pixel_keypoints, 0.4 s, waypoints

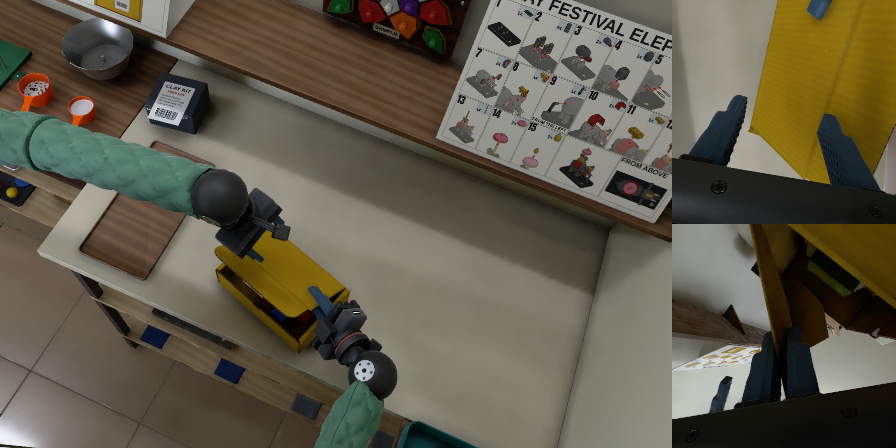R -45 140 1215, -53 -62 58, -46 78 42, 7. L -124 32 1149, 27 35 90, -62 77 -12, 60. Camera 1281, 8 -46 -89

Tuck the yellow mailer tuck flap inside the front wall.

R510672501480600502475611499 L431580469439607486464555474
